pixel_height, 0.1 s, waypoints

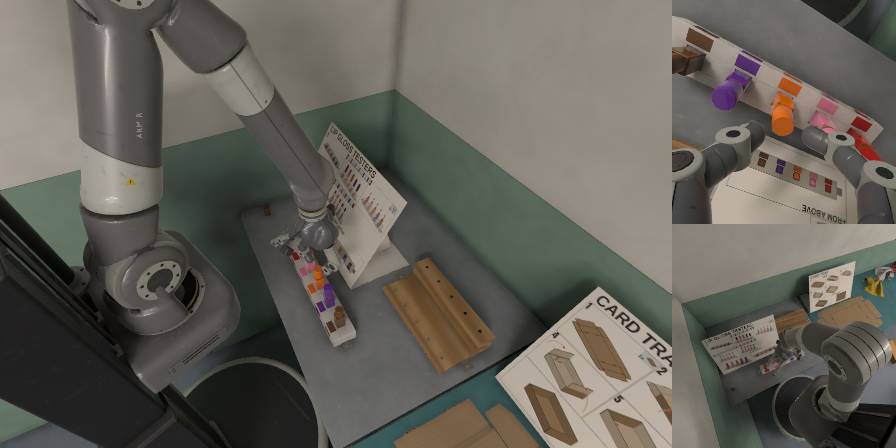R -69 697 547, -2 100 2, -77 -3 64, 33, tips 0 -29 176, 30 124 157, 0 27 178, -30 124 157. Base. Camera 831, -2 72 70, 100 3 0

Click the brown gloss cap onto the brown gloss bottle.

R309244153502479499499t500500500i500501500m500500500r500500500 B500500500
